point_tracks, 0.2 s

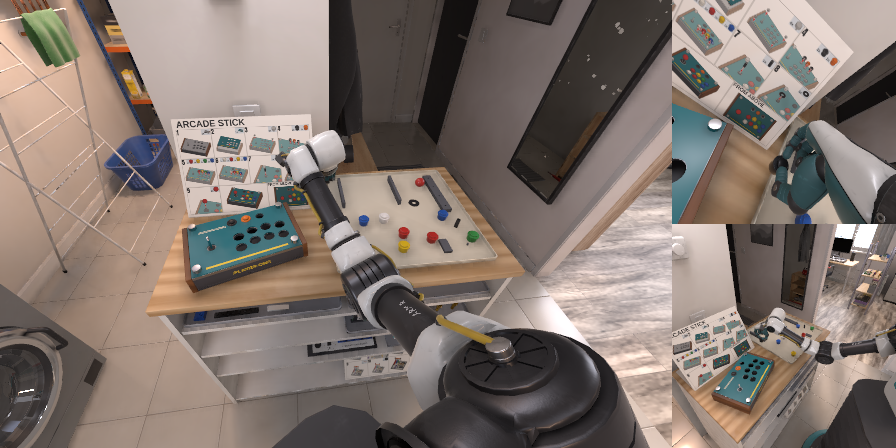R -53 -92 818, -1 73 69, -14 -68 72, 6, tips 18 32 107, 18 60 108, 7 45 63, -11 42 56, -22 42 51. Base. Head -38 42. Camera 611, 2 -73 -69
0: (315.9, 156.1, 0.735)
1: (317.8, 194.8, 0.808)
2: (316.9, 189.6, 0.827)
3: (0.018, 0.032, 0.107)
4: (0.018, 0.060, 0.108)
5: (0.007, 0.045, 0.063)
6: (-0.011, 0.042, 0.056)
7: (-0.022, 0.042, 0.051)
base: (0.000, 0.000, 0.000)
head: (-0.662, 0.733)

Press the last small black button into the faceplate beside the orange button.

0: (294.2, 158.4, 0.727)
1: (298.2, 196.4, 0.803)
2: (297.5, 192.3, 0.817)
3: (0.018, 0.036, 0.104)
4: (0.019, 0.054, 0.105)
